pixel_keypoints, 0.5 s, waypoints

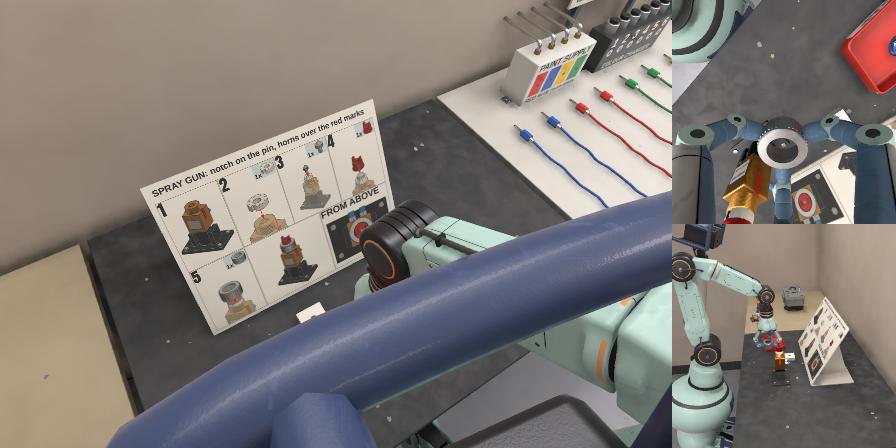R 67 164 686, -3 58 82, -78 -53 34, 43, tips 0 -31 134, 25 14 132, -25 14 132. Camera 772, 2 -57 -82

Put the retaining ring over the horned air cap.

R594488443593564462561552441t500516493i478488486m522488486
